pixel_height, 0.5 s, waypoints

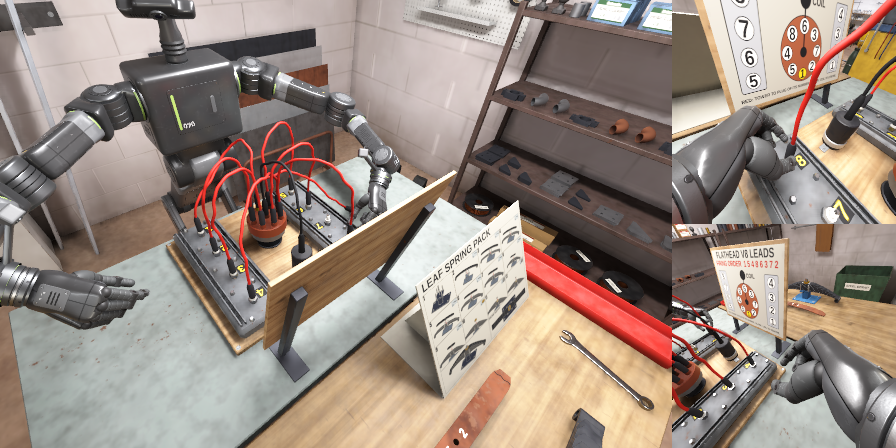R -346 503 346, 35 72 60, 87 -1 -49, 14, tips 15 27 125, 15 68 125, 6 43 74, -10 41 66, -21 39 59. L 82 642 679, -62 72 -30, -37 6 93, 14, tips 15 -26 124, 15 -68 126, 6 -44 74, -10 -40 66, -22 -39 59. Base. Camera 764, 3 68 73, 100 -5 0

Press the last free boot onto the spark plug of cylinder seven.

R134287262500500500499t500500500i500500500m500500500r500500500l500500500 L369206131521488481503t500502500i500498500m500500500r500500499l501500500 B500500500
